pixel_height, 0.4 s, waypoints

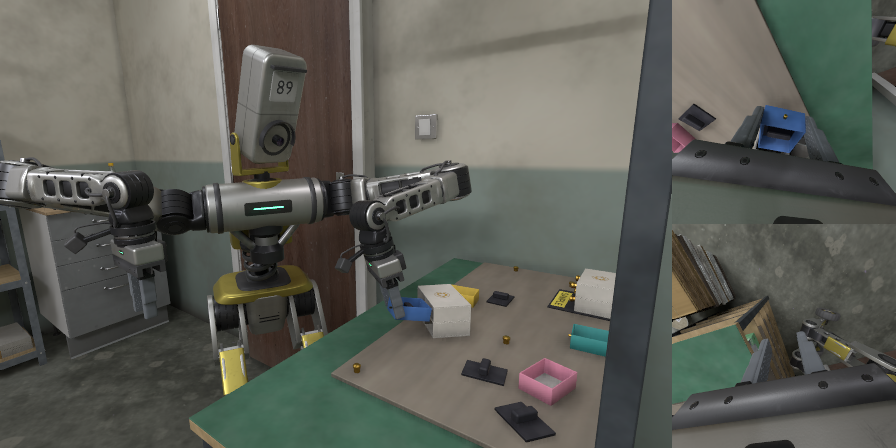R -347 280 648, 0 100 0, -72 0 69, 36. L 113 356 790, 25 97 5, -19 0 98, 55. Base. Camera 434, -1 21 98, 100 3 0

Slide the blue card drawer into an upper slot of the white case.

R144306155 L396304080501501498498 B500500500
